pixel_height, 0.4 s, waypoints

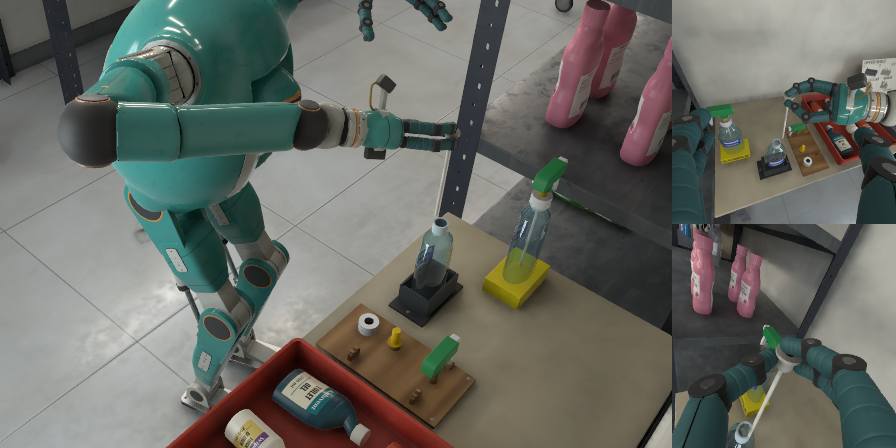R 212 695 980, 95 19 25, 31 -39 -87, 6, tips 0 -13 145, 12 5 146, -12 15 146. L 148 597 1140, 44 43 -79, -86 -5 -50, 126, tips 0 75 145, 12 -74 147, -12 -74 147. Base. Camera 1090, 4 68 74, 100 -6 0

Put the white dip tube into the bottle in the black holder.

R450131392501475499494t500506498i500498499m500493498 L405024494 B500500500
